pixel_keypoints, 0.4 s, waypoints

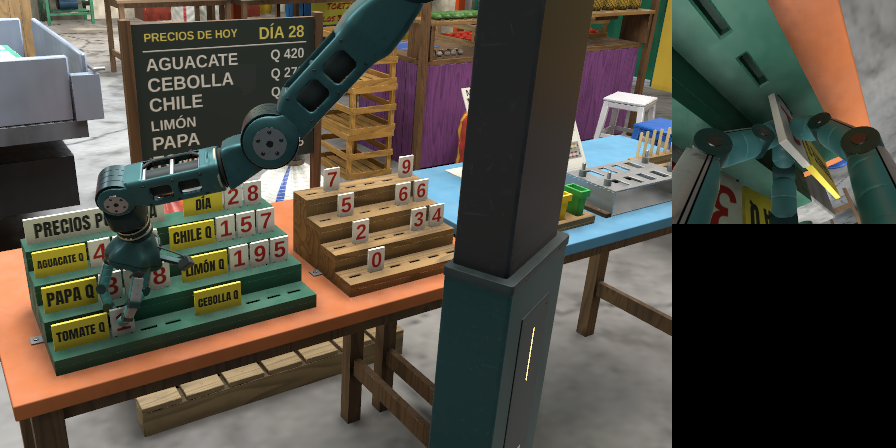R -381 161 1244, -25 95 18, -45 5 -89, 2, tips 0 -7 151, 12 7 152, -6 3 151. Base. Camera 709, 2 -92 -39

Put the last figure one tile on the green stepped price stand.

R300537499295628507277635491t500485502i507504500m487507502 B500500500
